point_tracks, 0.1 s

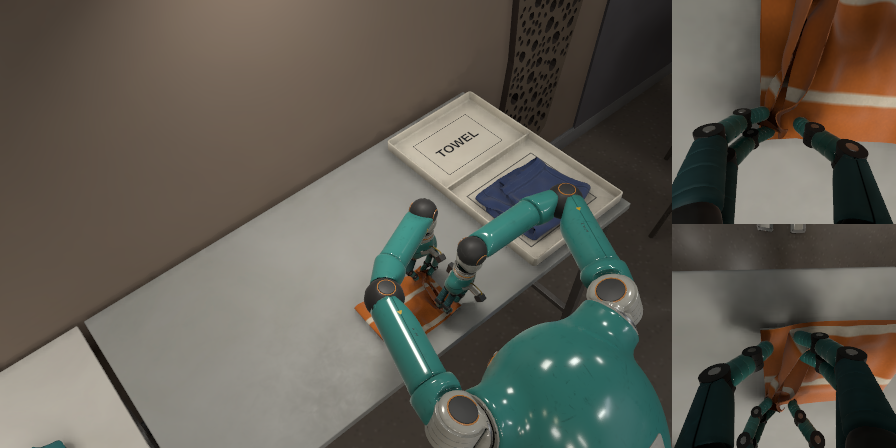R 314 211 1775, -7 62 78, -77 46 -43, 24, tips 0 -20 146, 12 18 147, -12 24 146. L 240 139 1852, 6 72 69, -81 44 -39, 22, tips 0 19 146, 12 -24 146, -12 -18 147. Base. Camera 2367, -7 -63 -77
0: (460.7, 276.4, 1.681)
1: (456.7, 296.9, 1.785)
2: (445.2, 305.3, 1.765)
3: (0.000, -0.020, 0.146)
4: (0.012, 0.018, 0.147)
5: (-0.012, 0.024, 0.146)
10: (421.1, 242.2, 1.770)
11: (414.3, 275.6, 1.844)
12: (425.6, 268.5, 1.860)
13: (0.000, 0.019, 0.146)
14: (0.012, -0.024, 0.146)
15: (-0.012, -0.018, 0.147)
base: (0.000, 0.000, 0.000)

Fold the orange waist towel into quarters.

0: (463.8, 274.0, 1.681)
1: (462.2, 292.5, 1.789)
2: (446.5, 304.2, 1.763)
3: (0.000, -0.027, 0.146)
4: (0.012, 0.026, 0.147)
5: (-0.012, 0.036, 0.145)
10: (424.3, 240.1, 1.769)
11: (414.8, 274.7, 1.842)
12: (431.5, 264.2, 1.865)
13: (0.000, 0.028, 0.146)
14: (0.012, -0.037, 0.145)
15: (-0.012, -0.026, 0.147)
